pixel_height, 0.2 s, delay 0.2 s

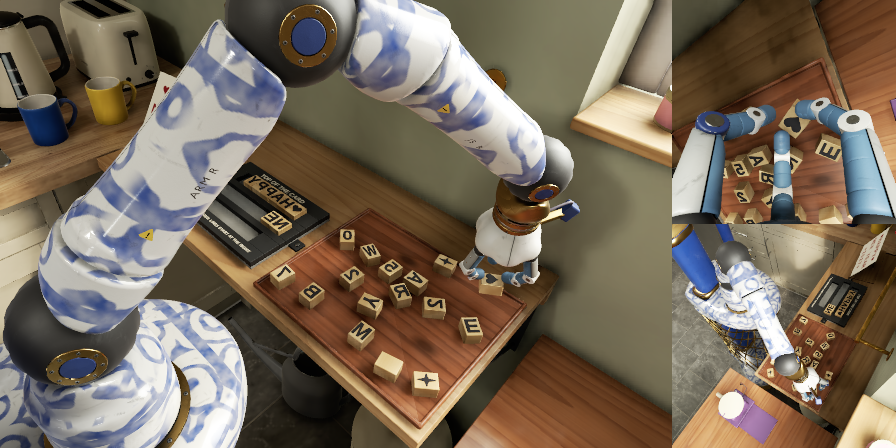R 271 524 516, 13 94 30, -18 32 -93, 26, tips 0 -18 144, 21 9 146, -20 9 146. Base. Camera 605, 3 65 76, 100 -4 0

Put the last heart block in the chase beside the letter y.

R429238085477417476485t500501500i493499498m507499498 B500500500
